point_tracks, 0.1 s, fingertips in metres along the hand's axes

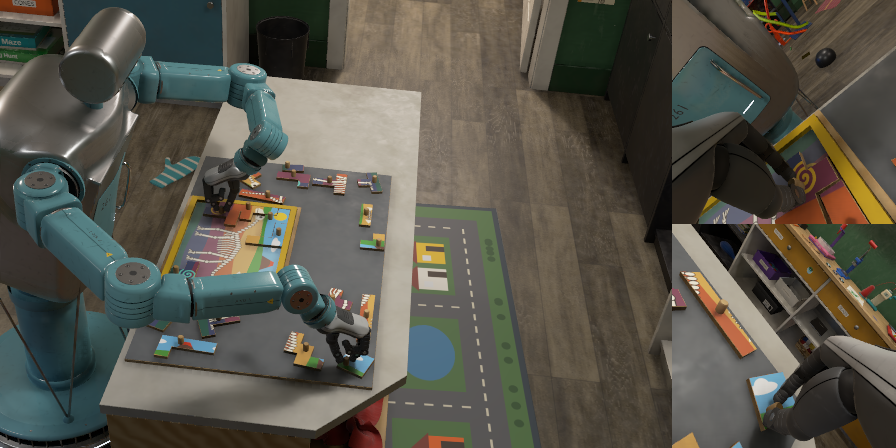R 19 255 1698, -6 79 61, 99 -4 15, 1, tips 15 36 125, 15 60 126, 7 43 74. L -265 -41 2042, -7 80 60, 100 5 4, 1, tips 16 -35 125, 16 -58 126, 7 -44 68. Base. Camera 1271, 6 -79 -61
0: (349.1, 309.9, 1.625)
1: (339.5, 355.9, 1.696)
2: (350.2, 355.1, 1.700)
3 thumb: (0.015, 0.036, 0.125)
4 index: (0.015, 0.060, 0.126)
5 middle: (0.007, 0.043, 0.074)
10: (219.8, 161.7, 1.969)
11: (224.9, 205.4, 2.042)
12: (215.8, 204.9, 2.041)
13 thumb: (0.016, -0.035, 0.125)
14 index: (0.016, -0.058, 0.126)
15 middle: (0.007, -0.044, 0.068)
base: (0.000, 0.000, 0.000)

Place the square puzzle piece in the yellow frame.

0: (349.1, 309.9, 1.625)
1: (339.7, 355.9, 1.696)
2: (350.0, 355.2, 1.700)
3 thumb: (0.016, 0.039, 0.123)
4 index: (0.016, 0.058, 0.124)
5 middle: (0.007, 0.044, 0.074)
10: (220.3, 162.7, 1.972)
11: (225.2, 206.3, 2.045)
12: (216.5, 205.8, 2.044)
13 thumb: (0.016, -0.040, 0.124)
14 index: (0.016, -0.053, 0.124)
